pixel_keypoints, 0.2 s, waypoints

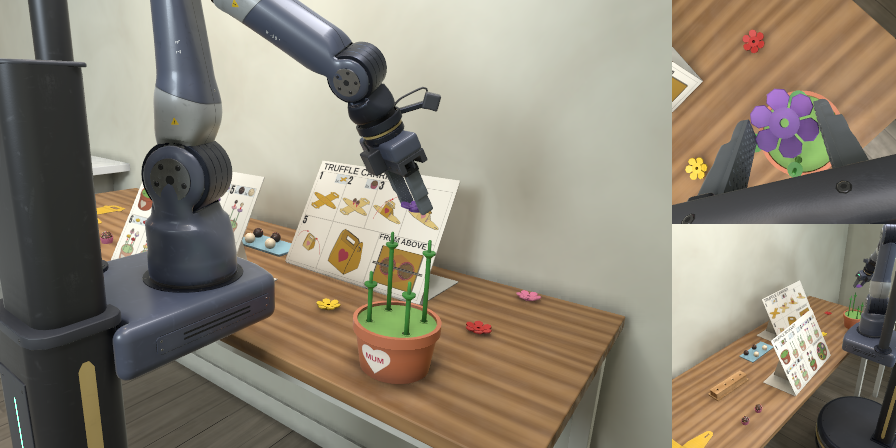R 125 -37 815, 43 80 41, 38 26 -89, 50. Base. Camera 475, 2 -96 -27

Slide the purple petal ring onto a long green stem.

R539393514558481511578496517 B501501500
